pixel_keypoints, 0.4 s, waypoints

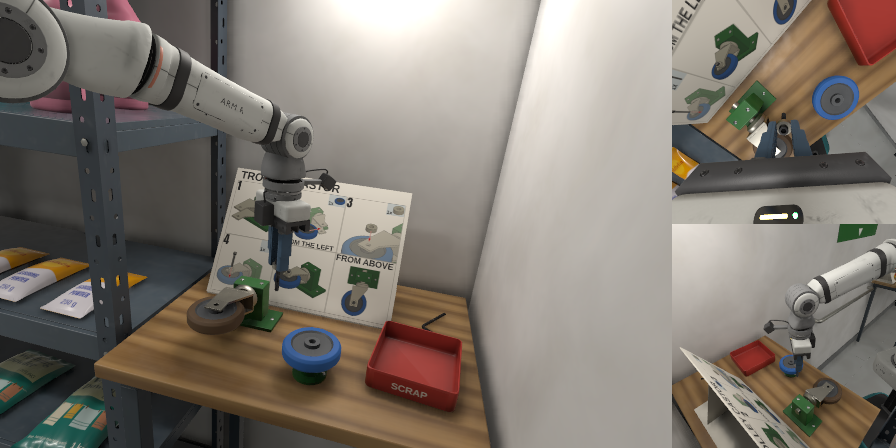R -104 67 717, -10 94 32, 61 31 -73, 19. Base. Camera 469, 10 -94 -32

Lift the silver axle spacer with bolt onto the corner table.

R473491542467577531472584551 B500500500
